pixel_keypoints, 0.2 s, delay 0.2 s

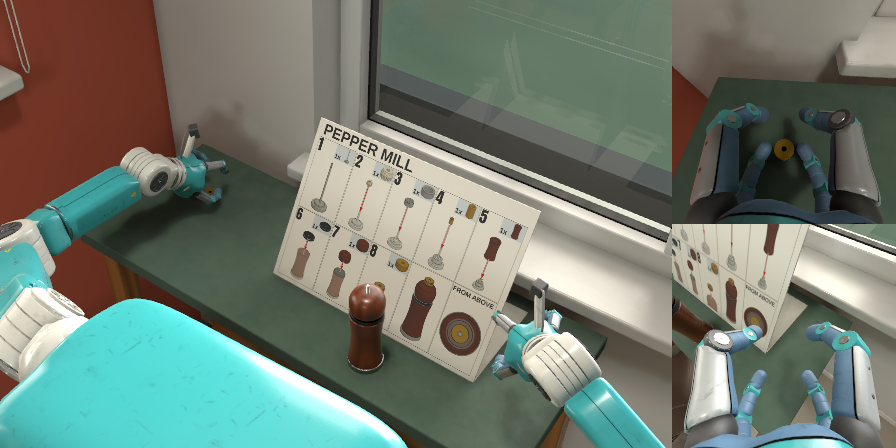R 269 170 1255, -2 -3 100, 72 69 3, 66, tips 0 -40 123, 40 0 123, 0 39 123, -39 0 123. L -249 -94 1724, 42 0 91, 83 -41 -38, 48, tips 0 31 123, 31 0 123, 0 -30 123, -31 0 123. Camera 1121, 0 -75 -66

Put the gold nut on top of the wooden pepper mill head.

R704694500661640500704704500t500500500i500500500m500500500r500500500 L340431504389423503361447504t500501500i500500500m500499500r500500500
